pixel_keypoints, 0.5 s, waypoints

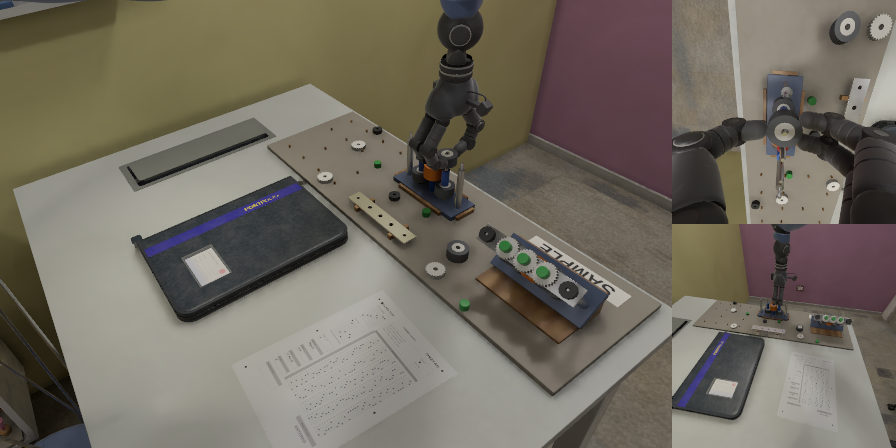R 227 -133 1029, 6 76 64, -83 40 -39, 35, tips 0 -31 158, 15 27 160, -15 27 160. Base. Camera 705, -7 -76 -65

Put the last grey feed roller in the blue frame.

R625330420629409430604426420t500495500i500507500m500507500 B500500500
